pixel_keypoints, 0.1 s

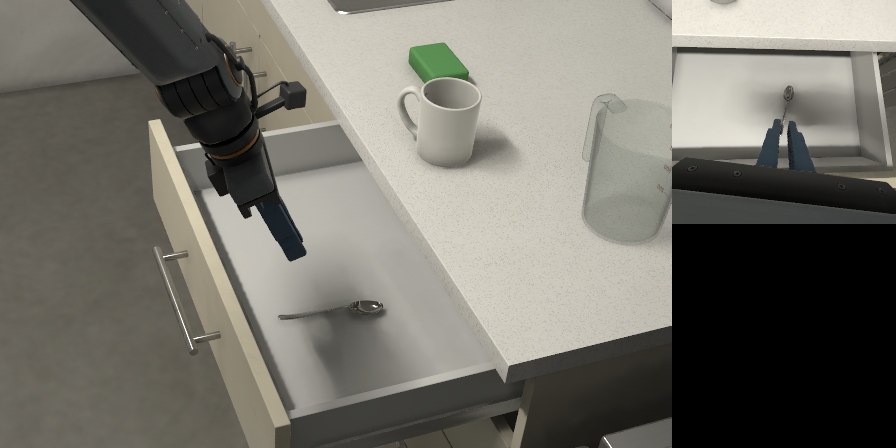R -54 24 1386, 35 67 66, 21 63 -75, 13. Camera 1794, 5 -77 -63

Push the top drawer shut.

R376417486412508487417530489
